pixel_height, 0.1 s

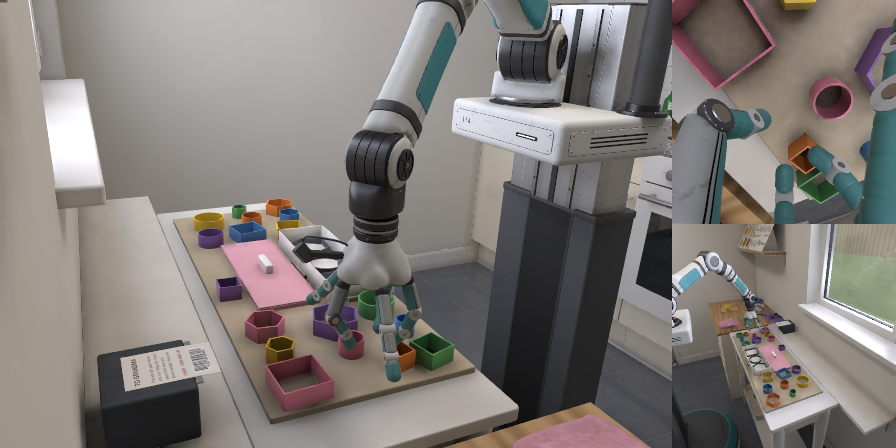R 59 420 712, 0 100 0, 88 0 48, 47, tips 0 -32 147, 112 -36 130, 18 26 146, -18 26 146, -112 -36 130. Base. Camera 496, 1 34 94, 100 -2 0

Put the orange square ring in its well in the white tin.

R371333076500508500498t500502500i500500499m500499500r500499500l499499499 B500500500
